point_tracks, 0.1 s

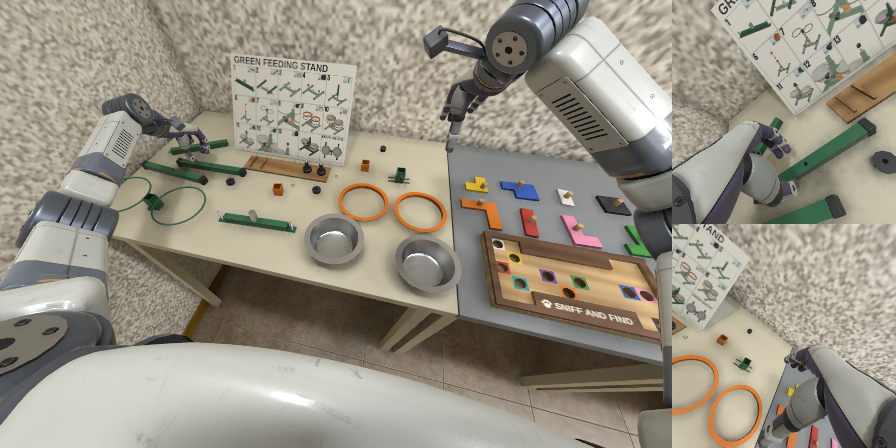R 237 -199 490, 0 60 80, 22 -78 58, 96, tips 15 -12 123, 21 106 124, 4 106 125, -13 107 122, -28 104 102. L -451 -228 767, 1 60 80, -23 78 -58, 38, tips 15 -20 125, 24 -73 125, 6 -73 125, -10 -40 66, -21 -39 59. Base. Head 12 53. Camera 1393, 0 -59 -80
0: (474.9, 63.3, 0.394)
1: (449.4, 144.9, 0.456)
2: (445.8, 114.5, 0.524)
3: (0.015, -0.012, 0.123)
4: (0.021, 0.106, 0.124)
5: (0.004, 0.106, 0.125)
6: (-0.013, 0.107, 0.122)
7: (-0.028, 0.104, 0.102)
10: (178.3, 119.2, 0.670)
11: (193.2, 159.5, 0.750)
12: (203.3, 148.7, 0.784)
13: (0.015, -0.020, 0.125)
14: (0.024, -0.073, 0.125)
15: (0.006, -0.073, 0.125)
16: (-0.010, -0.040, 0.066)
17: (-0.021, -0.039, 0.059)
base: (0.000, 0.000, 0.000)
head: (0.217, 0.934)

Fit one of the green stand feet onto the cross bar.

0: (475.2, 63.2, 0.393)
1: (449.5, 144.9, 0.456)
2: (445.9, 114.5, 0.523)
10: (178.5, 120.3, 0.674)
11: (192.9, 160.1, 0.754)
12: (202.9, 149.3, 0.788)
13: (0.015, -0.020, 0.124)
17: (-0.021, -0.040, 0.059)
